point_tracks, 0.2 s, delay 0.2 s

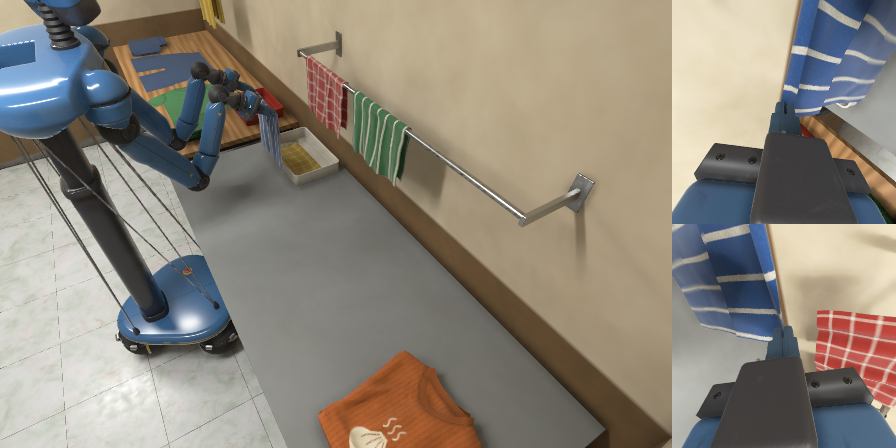R -257 -445 1558, 74 8 66, 45 -79 -41, 3. L -377 -590 1709, 74 8 67, -45 80 40, 2. Base. Camera 1133, -1 -72 -70
0: (243.6, 102.8, 1.478)
1: (269.5, 114.0, 1.563)
2: (271.7, 108.8, 1.553)
10: (223.3, 79.2, 1.629)
11: (247.9, 90.5, 1.713)
12: (249.7, 85.9, 1.705)
base: (0.000, 0.000, 0.000)

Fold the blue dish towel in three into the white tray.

0: (251.7, 101.3, 1.493)
1: (276.9, 112.8, 1.577)
2: (279.4, 107.0, 1.567)
10: (231.0, 78.1, 1.644)
11: (255.1, 89.1, 1.728)
12: (256.8, 84.9, 1.720)
